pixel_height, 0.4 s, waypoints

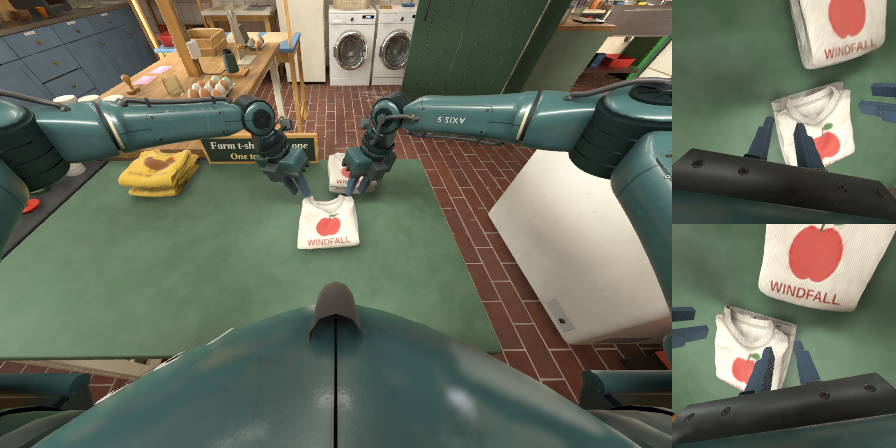R 51 386 440, -25 96 8, 87 19 46, 28. L -93 387 439, 28 96 9, 87 -21 -45, 29. Base. Head 0 50. Camera 462, 0 77 64, 100 0 0

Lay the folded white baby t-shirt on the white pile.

R351196054506549513506 L302197053506451491505 B500500500
